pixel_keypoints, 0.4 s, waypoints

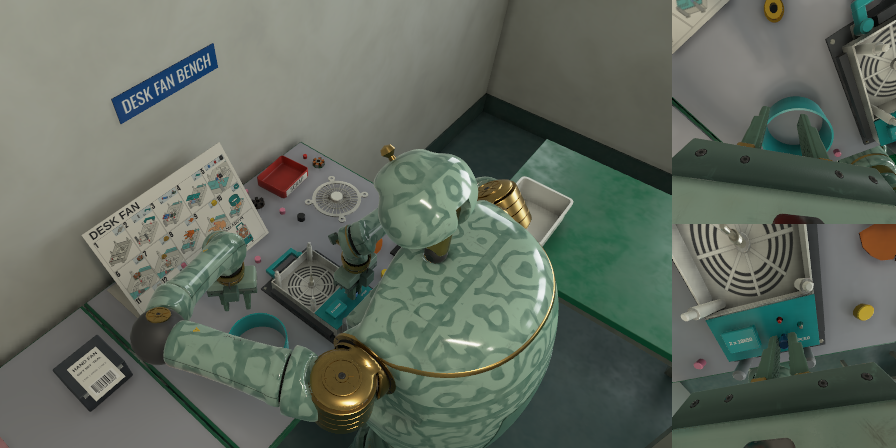R 47 171 1389, 0 65 76, 64 -58 50, 13. L -236 192 1317, 0 66 75, 99 -7 7, 40. Base. Camera 1231, 0 -65 -76

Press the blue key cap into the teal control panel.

R519561507514608508520598505 L394574500 B500500500
